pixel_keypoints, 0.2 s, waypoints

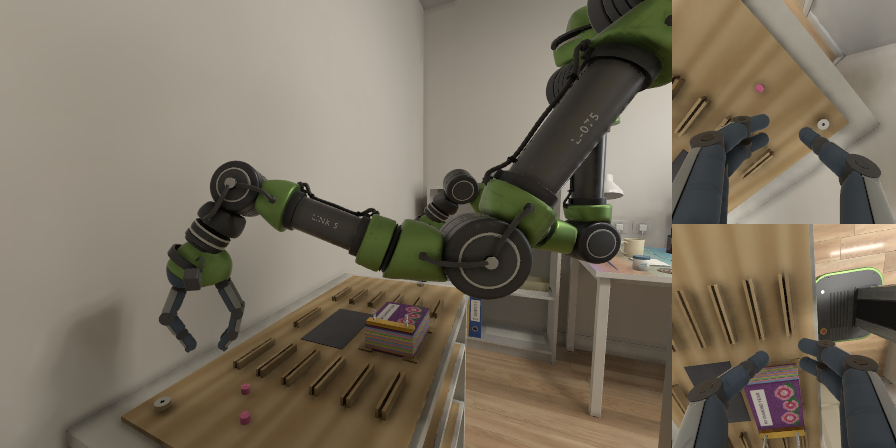R 250 127 818, 3 99 11, 85 3 -52, 32, tips 0 -25 146, 12 24 146, -12 24 147. L -198 176 474, 5 99 11, -98 7 -19, 32, tips 0 25 145, 12 -24 147, -12 -24 147. Base. Camera 357, -3 -99 -11

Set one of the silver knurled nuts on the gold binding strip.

R593503500582568503605572497t500500500i500500500m500501500 L337590531329702535360697528t500499500i500500500m500500500 B500500500
